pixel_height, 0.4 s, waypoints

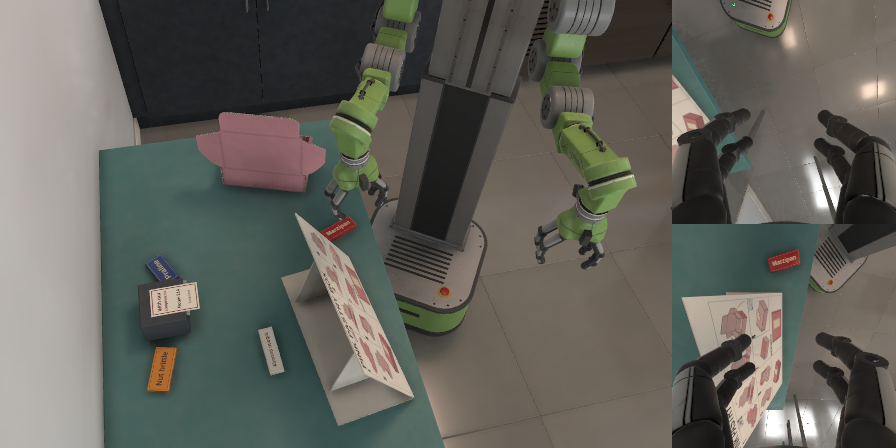R 94 1105 887, 10 100 1, 92 -10 39, 72, tips 19 -44 147, 18 44 147, -18 43 147, -18 -44 146. L 537 1106 760, -1 100 0, 99 1 -11, 75, tips 19 45 147, 18 -46 147, -18 -46 147, -18 46 147. Base. Camera 1428, 3 80 60, 100 -4 0

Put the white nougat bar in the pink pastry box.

R356201323500500500501t500500500i500500500m500500500r500500500 L562252323500500500501t500500500m500500500r500500500 B588489480
